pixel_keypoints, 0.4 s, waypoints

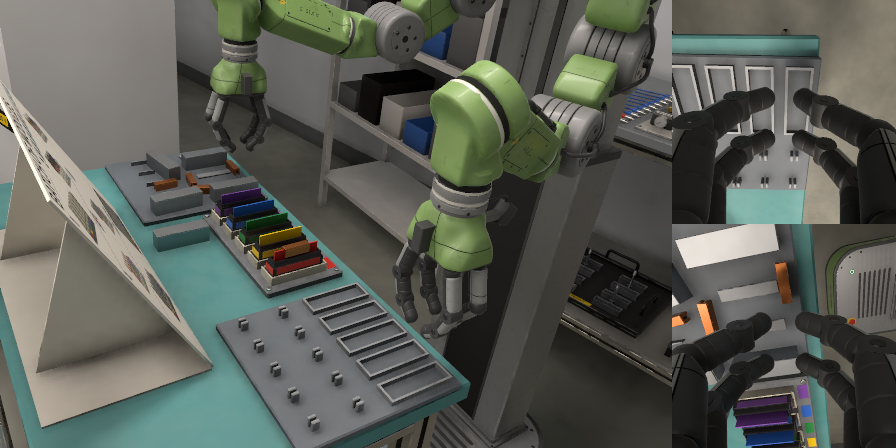R -177 -151 1118, -10 86 50, 91 -13 40, 17, tips 18 -16 146, 18 16 147, -18 17 146, -18 -16 146. L 112 107 721, -10 85 51, 52 48 -71, 13, tips 19 14 146, 18 -15 146, -18 -15 146, -18 15 146. Base. Camera 542, 10 -86 -51

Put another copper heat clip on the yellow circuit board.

R397300542386394538406389544t500500500i500500500m500500500r500501500 L614505500604650498585621502t500500500i500500500m500499500r500500500 B500500500
